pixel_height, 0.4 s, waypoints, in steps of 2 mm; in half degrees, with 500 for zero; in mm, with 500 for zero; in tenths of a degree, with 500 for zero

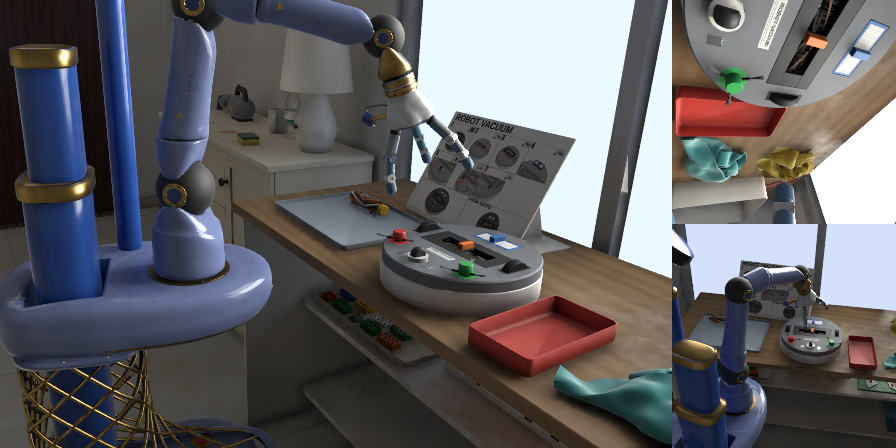R 179 267 1118, 38 92 1, 84 -35 40, 142, tips 0 -82 147, 71 41 147, -71 41 147. Base. Camera 1271, 1 32 95, 100 -3 0

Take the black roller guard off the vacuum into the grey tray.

R429163499496485505500i500500500m500500500 B500500500
